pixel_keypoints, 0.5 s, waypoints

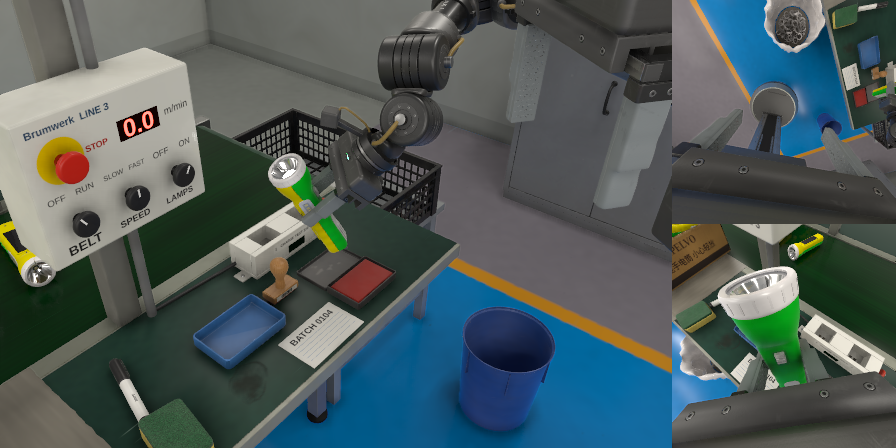R -41 -26 944, -70 56 43, -14 -71 69, 41. L 157 -56 423, 0 81 59, -23 -57 79, 110. Camera 731, 0 -81 -59

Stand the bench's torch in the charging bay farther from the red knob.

R512402534447457548455426540 L770119499
